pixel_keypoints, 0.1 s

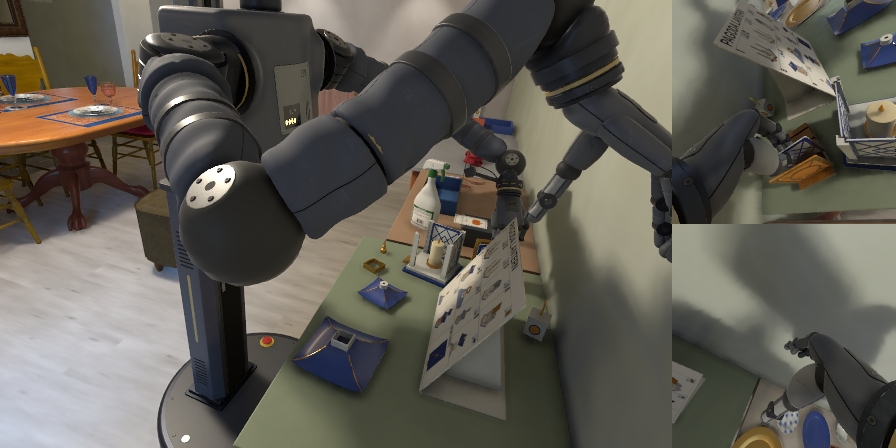R 264 2 401, -6 88 47, 91 24 -33, 96, tips 15 -12 123, 21 106 124, 4 106 125, -13 107 122, -28 104 102. L 411 63 1024, -6 88 46, 11 -45 88, 0, tips 15 -39 124, 23 -52 125, 6 -52 125, -10 -40 64, -21 -40 58. Base. Camera 607, 6 -88 -47

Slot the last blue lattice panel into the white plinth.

R810319500 L670472500t501485494i499507497m499508496r500500497l501500498 B500500500
